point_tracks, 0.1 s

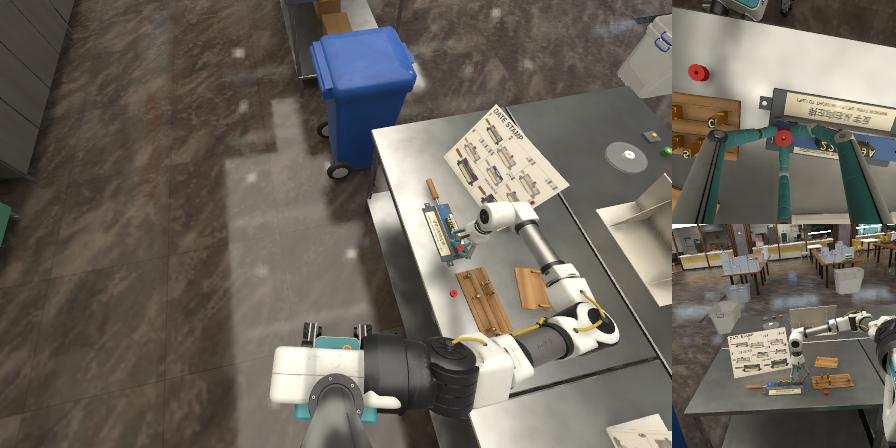R 489 95 1164, 1 42 91, 15 -90 42, 21, tips 0 -18 198, 15 8 199, -15 9 199. Base. Camera 1997, -1 -42 -91
0: (471.6, 235.6, 1.055)
1: (459.3, 252.2, 1.155)
2: (459.0, 242.4, 1.172)
3: (0.000, -0.018, 0.198)
4: (0.015, 0.008, 0.199)
5: (-0.015, 0.009, 0.199)
base: (0.000, 0.000, 0.000)

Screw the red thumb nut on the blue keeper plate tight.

0: (471.5, 235.5, 1.054)
1: (458.4, 250.2, 1.158)
2: (459.6, 244.3, 1.168)
3: (0.000, -0.007, 0.195)
4: (-0.002, -0.001, 0.193)
5: (0.002, -0.001, 0.193)
